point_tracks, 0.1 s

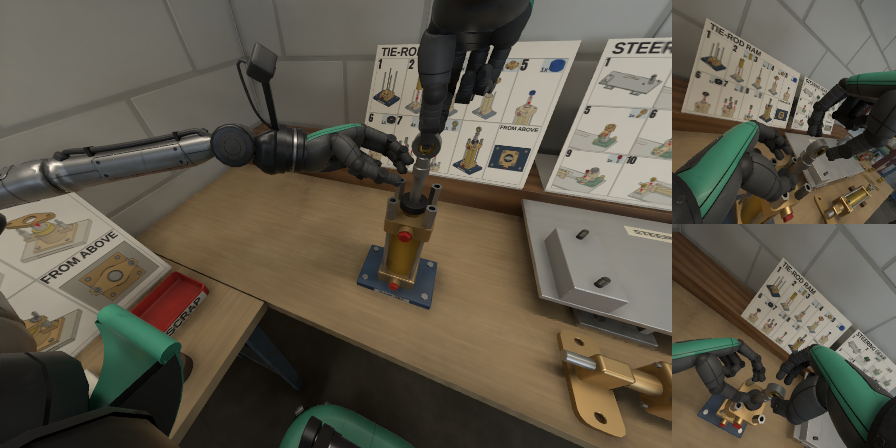R 112 -114 267, 7 70 71, 39 -67 63, 25, tips 15 27 125, 23 66 125, 6 66 125, -10 40 66, -22 39 60. L 88 -78 324, 84 53 -9, -48 65 -59, 26, tips 15 -26 124, 24 -68 125, 6 -68 125, -10 -40 66, -21 -39 59. Base. Head 24 36. Camera 1257, -7 -70 -71
0: (461.8, -20.8, 0.182)
1: (426.6, 135.5, 0.253)
2: (431.2, 120.3, 0.281)
3: (0.015, 0.027, 0.125)
4: (0.023, 0.066, 0.125)
5: (0.006, 0.066, 0.125)
6: (-0.010, 0.040, 0.066)
7: (-0.022, 0.039, 0.060)
10: (326.3, 128.5, 0.335)
11: (390.7, 177.8, 0.310)
12: (400.8, 161.3, 0.338)
13: (0.015, -0.026, 0.124)
14: (0.024, -0.068, 0.125)
15: (0.006, -0.068, 0.125)
16: (-0.010, -0.040, 0.066)
17: (-0.021, -0.039, 0.059)
base: (0.000, 0.000, 0.000)
head: (0.420, 0.630)

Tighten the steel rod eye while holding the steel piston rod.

0: (456.2, 0.7, 0.191)
1: (423.6, 146.3, 0.261)
2: (428.4, 130.3, 0.290)
7: (-0.021, 0.038, 0.060)
10: (335.9, 135.3, 0.333)
11: (401.6, 185.2, 0.309)
12: (410.8, 168.1, 0.336)
15: (0.006, -0.067, 0.126)
